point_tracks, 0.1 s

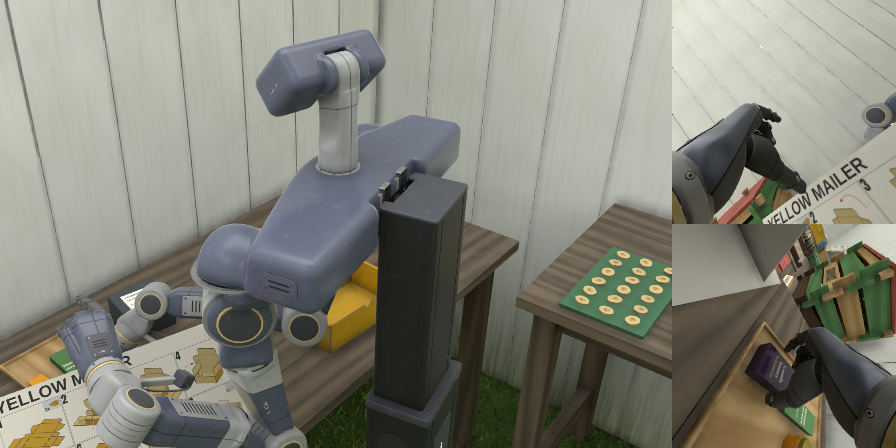R -487 346 1527, -33 70 63, -62 34 -70, 51, tips 15 2 124, 15 92 125, 6 44 74, -10 40 66, -22 39 60. L -402 180 1202, -54 14 83, 18 98 -5, 72, tips 15 12 123, 15 -106 123, 6 -44 75, -10 -40 66, -21 -39 60. Base. Camera 1904, 0 -87 -50
0: (104.3, 357.6, 1.451)
1: (111.1, 383.6, 1.552)
2: (81.8, 401.0, 1.502)
3: (0.015, 0.002, 0.124)
4: (0.015, 0.092, 0.125)
5: (0.006, 0.044, 0.074)
6: (-0.010, 0.040, 0.066)
7: (-0.022, 0.039, 0.060)
10: (106.5, 333.6, 1.103)
11: (89.8, 363.2, 1.200)
12: (80.3, 306.5, 1.204)
13: (0.015, 0.012, 0.123)
14: (0.015, -0.106, 0.123)
15: (0.006, -0.044, 0.075)
16: (-0.010, -0.040, 0.066)
17: (-0.021, -0.039, 0.060)
base: (0.000, 0.000, 0.000)

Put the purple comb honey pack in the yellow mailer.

0: (105.7, 362.3, 1.457)
1: (112.3, 388.0, 1.557)
2: (83.1, 405.3, 1.508)
7: (-0.021, 0.039, 0.060)
10: (106.5, 333.7, 1.103)
11: (89.7, 363.3, 1.200)
12: (80.3, 306.6, 1.204)
13: (0.015, 0.011, 0.123)
14: (0.015, -0.105, 0.124)
15: (0.006, -0.043, 0.075)
16: (-0.010, -0.040, 0.067)
17: (-0.021, -0.038, 0.061)
